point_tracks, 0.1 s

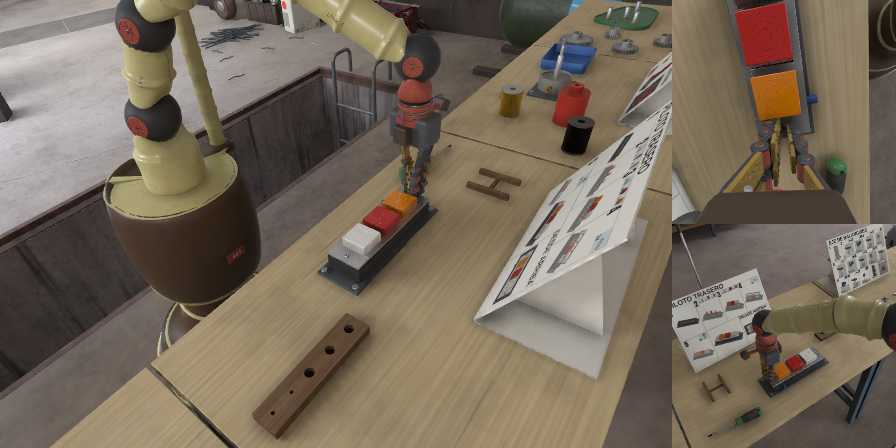R 164 -77 939, 8 76 65, -68 -43 59, 8. Base. Camera 628, -8 -76 -65
0: (413.2, 137.7, 0.861)
1: (416.5, 189.5, 0.931)
2: (406.3, 184.6, 0.947)
base: (0.000, 0.000, 0.000)

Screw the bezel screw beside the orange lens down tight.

0: (414.0, 137.8, 0.860)
1: (418.1, 190.4, 0.927)
2: (406.9, 183.9, 0.949)
